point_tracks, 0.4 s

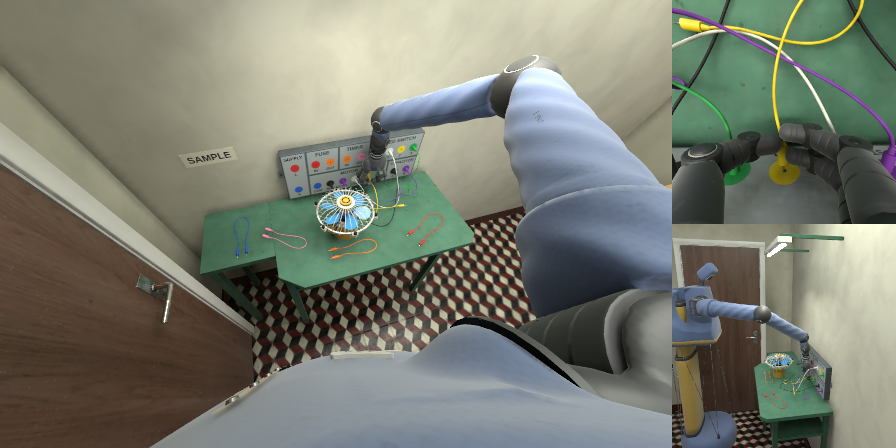R 174 -213 1143, -2 51 86, -98 16 -12, 0, tips 0 -14 159, 15 4 161, -15 12 161. Base. Head -12 53. Camera 855, 0 -60 -80
0: (372.9, 164.1, 1.040)
1: (370.9, 181.0, 1.145)
2: (367.1, 181.6, 1.142)
3: (0.000, -0.014, 0.159)
4: (0.015, 0.004, 0.161)
5: (-0.015, 0.012, 0.161)
base: (0.000, 0.000, 0.000)
head: (-0.218, 0.918)

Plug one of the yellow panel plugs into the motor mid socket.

0: (371.9, 163.1, 1.045)
1: (370.0, 180.0, 1.150)
2: (366.3, 180.6, 1.148)
3: (0.000, -0.007, 0.155)
4: (0.015, -0.002, 0.157)
5: (-0.015, 0.004, 0.157)
